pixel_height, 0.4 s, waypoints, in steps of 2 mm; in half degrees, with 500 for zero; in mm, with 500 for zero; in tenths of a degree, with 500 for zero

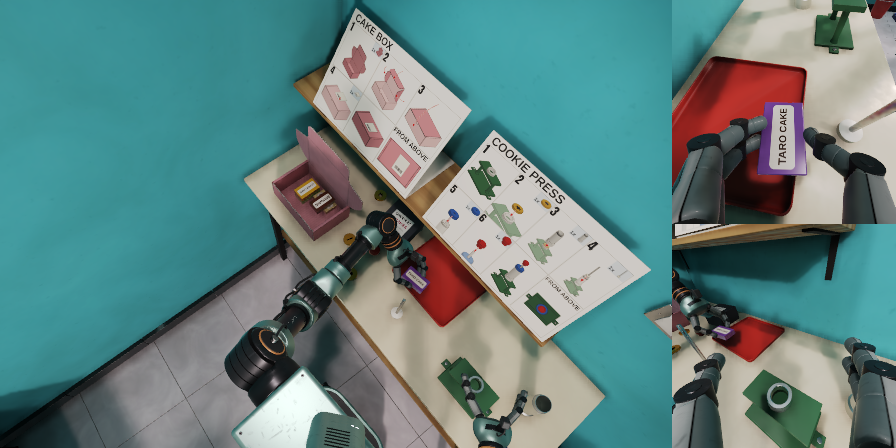R 427 1206 97, 28 34 90, 95 0 -30, 126, tips 0 -75 146, 12 74 147, -12 74 147. L 276 1348 439, 51 71 -48, -70 3 -71, 41, tips 0 29 145, 12 -26 146, -12 -30 146. Base. Camera 2238, 2 91 42, 100 -2 0

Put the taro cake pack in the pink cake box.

R492387517500500500500 L372246459499447500485t500490498i500506499m500510498 B500500500
